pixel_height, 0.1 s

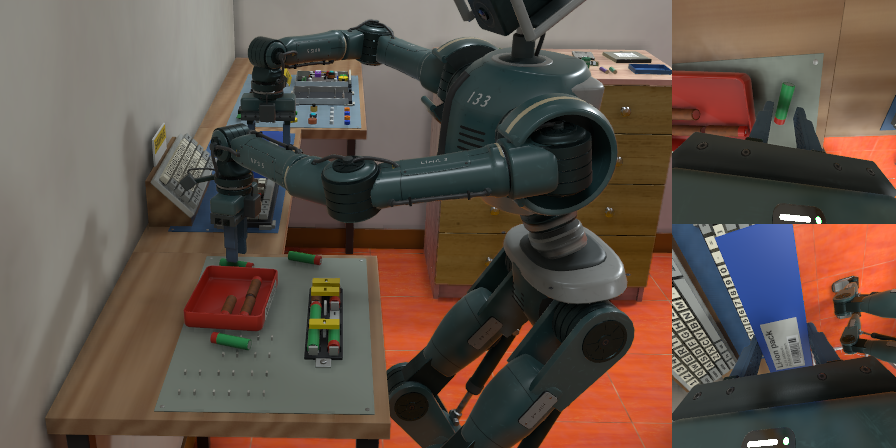R -134 579 1674, 0 100 0, 100 0 -1, 58. L -176 673 1379, 0 100 -2, 30 2 95, 29. Base. Camera 711, 0 41 91, 100 -1 0

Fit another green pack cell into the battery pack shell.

R269150131500500500490 L236257024500500500500 B500500500
